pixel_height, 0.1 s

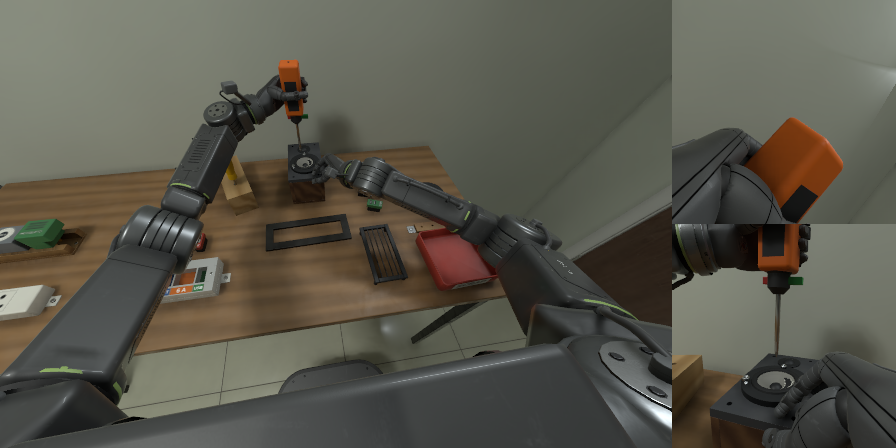R -58 415 476, -69 72 13, -7 -25 97, 4, tips 12 27 104, 13 51 105, 5 37 63, -8 34 56, -18 33 50. L -71 226 569, 100 -6 -5, -3 20 -98, 26, tips 20 -3 104, 17 -44 99, 4 -38 93, -9 -37 92, -24 -43 90. Base. Camera 523, 0 80 60, 100 0 0

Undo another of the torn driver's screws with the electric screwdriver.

R314177102499500499499t500500500i499500500m500500500r500500500l500500500 L308084296500499501485t493493501i500515492m502510490r502511490l507509495 B500500500
